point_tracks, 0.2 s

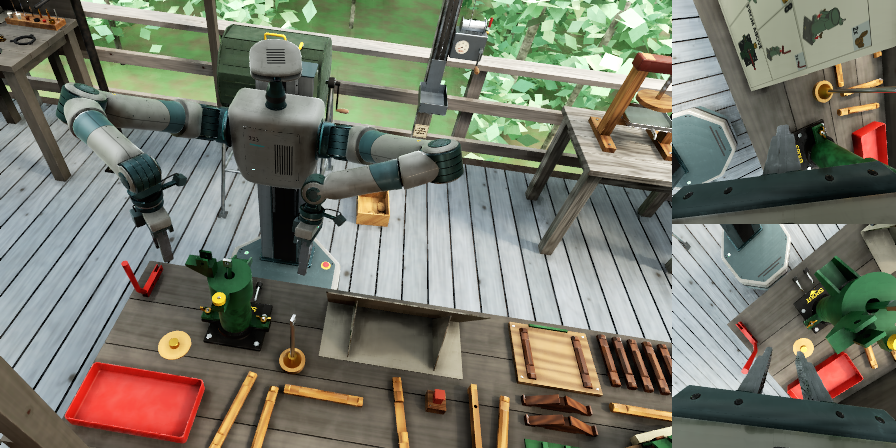R -446 67 1157, -8 69 72, 59 62 -52, 44. L -98 135 1308, -17 88 44, -24 40 -88, 0. Base. Camera 1206, 8 -69 -72
0: (152.9, 216.7, 1.071)
1: (158.1, 241.0, 1.174)
2: (167.6, 257.0, 1.141)
10: (307.3, 233.4, 1.255)
11: (300.5, 270.7, 1.299)
12: (302.6, 267.3, 1.317)
base: (0.000, 0.000, 0.000)

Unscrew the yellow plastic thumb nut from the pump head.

0: (158.8, 215.5, 1.016)
1: (167.1, 240.5, 1.122)
2: (170.4, 259.3, 1.082)
10: (307.4, 233.4, 1.255)
11: (300.5, 270.7, 1.299)
12: (302.6, 267.4, 1.317)
